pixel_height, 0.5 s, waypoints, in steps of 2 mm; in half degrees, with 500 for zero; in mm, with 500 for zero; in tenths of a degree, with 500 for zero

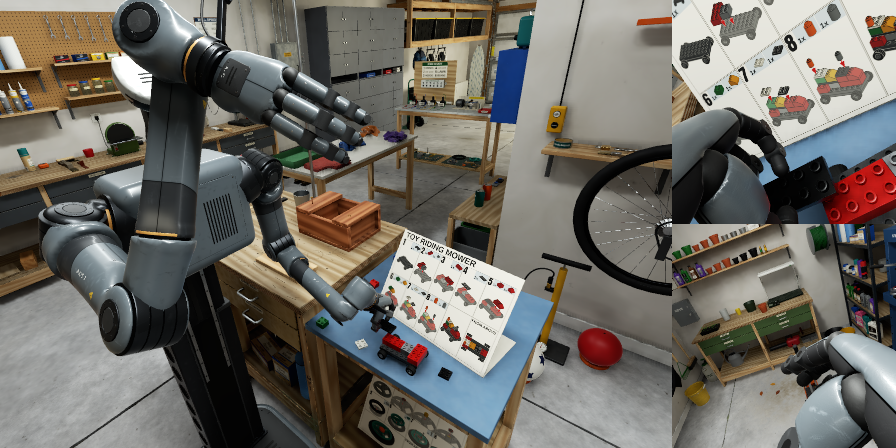R -11 80 434, 74 57 35, 42 1 -91, 96, tips 17 -13 122, 29 106 123, 6 107 125, -18 107 121. L 92 789 824, -1 100 1, -54 0 -84, 14, tips 17 -25 108, 26 -66 109, 6 -45 64, -13 -42 57. Base. Camera 1687, -3 46 89, 100 7 0

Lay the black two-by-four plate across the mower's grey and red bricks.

R330117804500500500500t500500500i500500500m500500500r500500500 L407342444500494500486t502490496i499511495m500500500r500501500 B500500500
